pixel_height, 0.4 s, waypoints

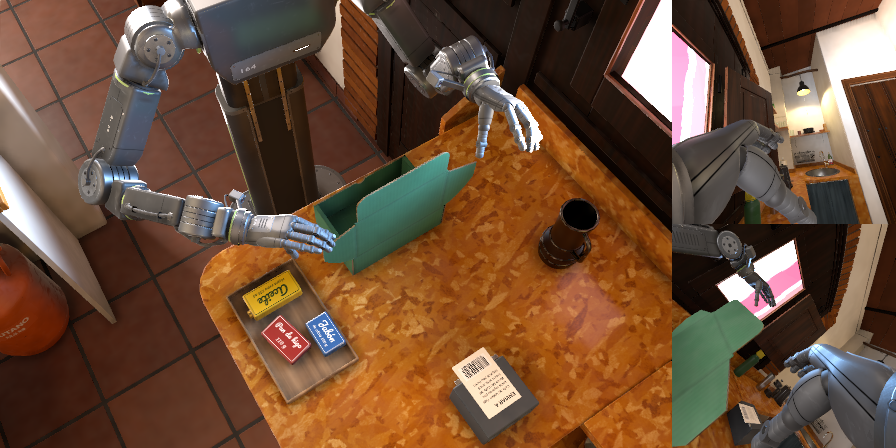R -93 1043 501, 68 69 -25, 71 -71 -3, 81, tips 13 -10 103, 18 89 104, 3 90 105, -11 90 102, -24 88 86. L 234 911 611, 0 44 -90, -57 73 36, 81, tips 13 10 103, 18 -89 104, 3 -90 105, -11 -90 102, -24 -88 86. Base. Camera 1307, -4 89 46, 100 5 0

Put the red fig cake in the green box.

R304263228498482518476t500527503i500484503m500488500r500489500l500492504 L500148396501501500500 B500501500
